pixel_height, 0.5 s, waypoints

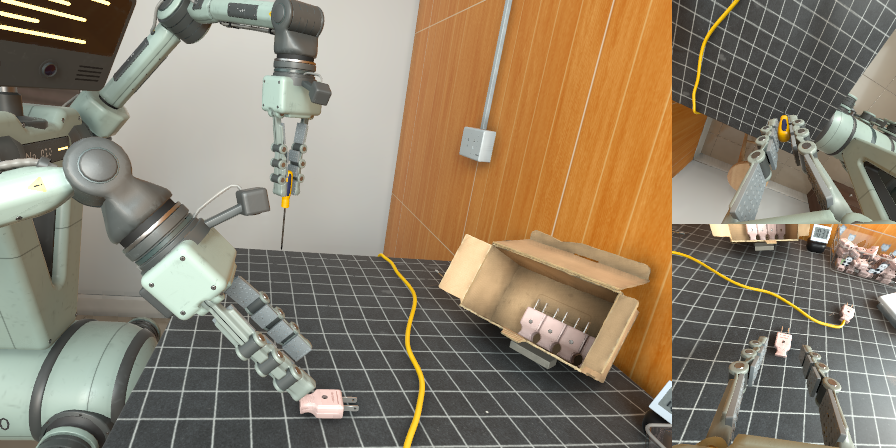R -17 253 364, 70 71 8, 11 0 -99, 49. L -65 141 675, 0 100 0, -69 0 -72, 14. Camera 314, 3 29 96, 99 -10 0

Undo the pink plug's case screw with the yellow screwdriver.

R306374042500500500500 L286182173500500500486
